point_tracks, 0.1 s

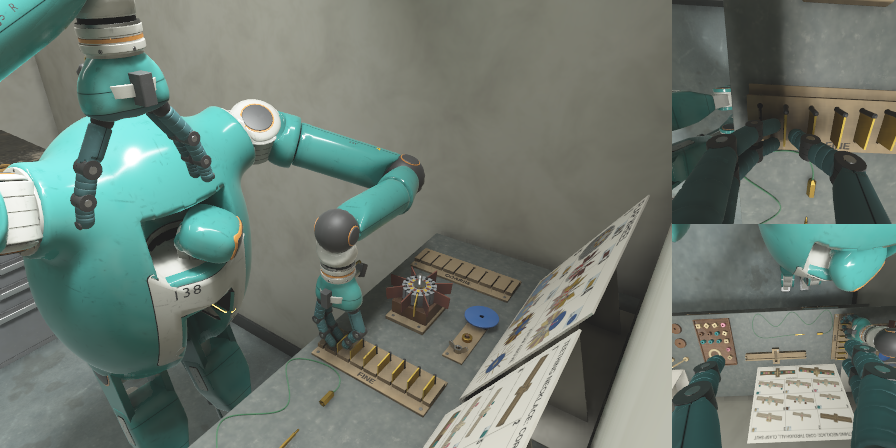R -212 -39 542, 3 87 49, 61 -40 68, 126, tips 0 -75 146, 12 74 147, -12 74 147. L 9 214 896, 3 87 49, 79 28 -55, 8, tips 0 13 145, 12 -12 147, -12 -12 147. Base. Camera 660, -2 -87 -48
0: (121.0, 80.0, 0.483)
1: (84.3, 213.3, 0.492)
2: (198.8, 167.4, 0.592)
3: (0.000, -0.075, 0.146)
4: (0.012, 0.074, 0.147)
5: (-0.012, 0.074, 0.147)
10: (337.7, 286.1, 0.836)
11: (345.7, 341.0, 0.888)
12: (333.7, 334.7, 0.904)
13: (0.000, 0.013, 0.145)
14: (0.012, -0.012, 0.147)
15: (-0.012, -0.012, 0.147)
base: (0.000, 0.000, 0.000)

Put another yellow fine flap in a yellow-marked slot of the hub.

10: (337.7, 286.1, 0.836)
11: (343.9, 340.0, 0.890)
12: (335.4, 335.6, 0.901)
13: (0.000, 0.009, 0.145)
14: (0.012, -0.007, 0.147)
15: (-0.012, -0.007, 0.147)
